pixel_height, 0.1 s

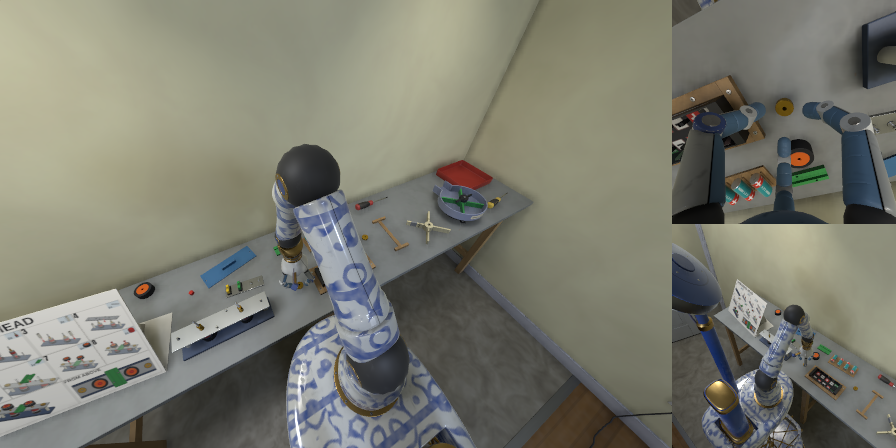R -138 741 403, -1 100 -1, -93 0 37, 49, tips 0 -33 147, 28 16 146, -28 17 147. Base. Camera 803, 0 74 67, 100 0 0

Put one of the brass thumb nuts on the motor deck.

R298280052500500500501t500500500i500500500m500500500 B500500500
